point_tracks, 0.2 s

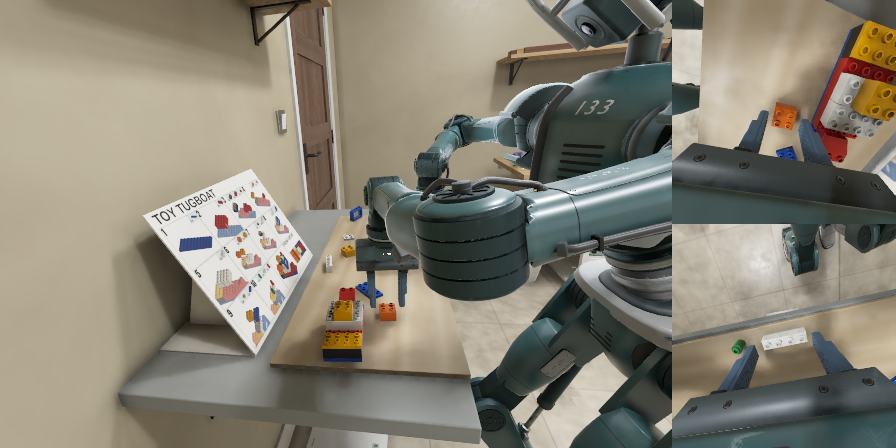R 244 52 887, 7 94 32, -15 33 -93, 76. L 99 146 646, 7 95 31, -100 5 8, 44. Base. Camera 401, -7 -94 -32
0: (428.1, 198.9, 0.848)
1: (425.3, 236.1, 0.932)
2: (428.9, 250.0, 0.843)
10: (384.8, 240.7, 0.609)
11: (369.7, 299.1, 0.648)
12: (402.9, 298.1, 0.643)
base: (0.000, 0.000, 0.000)

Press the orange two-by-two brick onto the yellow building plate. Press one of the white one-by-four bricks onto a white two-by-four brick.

0: (428.0, 203.6, 0.852)
1: (425.3, 240.2, 0.935)
2: (428.9, 254.5, 0.846)
10: (385.0, 246.9, 0.612)
11: (369.9, 304.5, 0.652)
12: (402.9, 303.7, 0.647)
